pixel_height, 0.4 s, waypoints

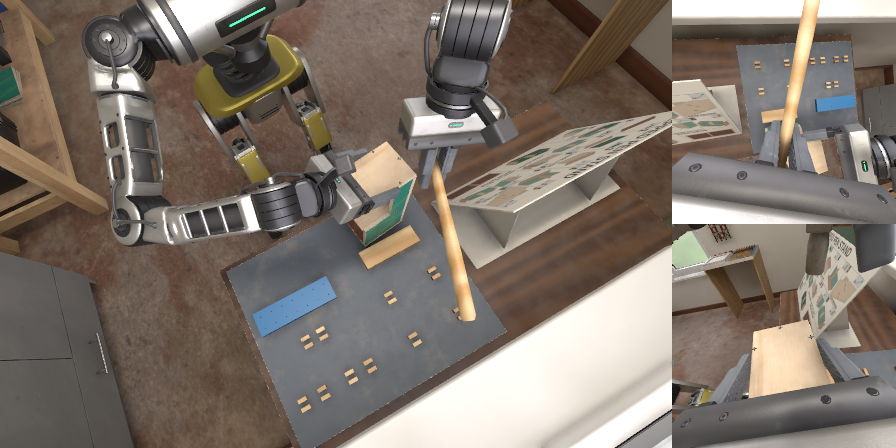R 39 552 297, 72 49 50, 57 0 -82, 86. L 115 466 241, -5 93 -35, -98 -10 -14, 12. Base. Camera 806, -6 94 34, 100 6 0

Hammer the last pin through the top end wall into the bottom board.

R368170259500540500491 L430177341500500500488 B500500500
